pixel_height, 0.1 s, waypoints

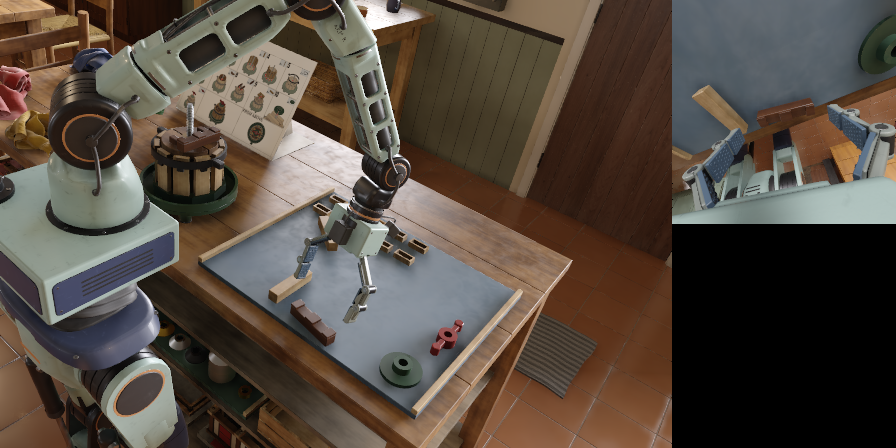R 89 752 843, -26 94 -23, 66 0 -75, 134. Base. Camera 830, 8 56 82, 99 -15 0

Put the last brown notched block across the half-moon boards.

R323296078500500499500 B500500500
